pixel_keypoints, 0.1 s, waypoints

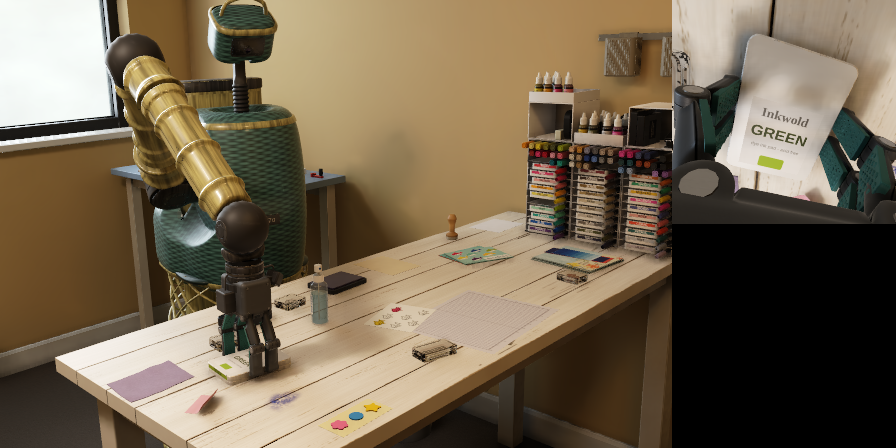R -148 229 1269, 2 97 24, 59 18 -79, 83. Base. Camera 542, -3 -97 -24

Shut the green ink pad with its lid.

R411605502400691498428717506 B500500499
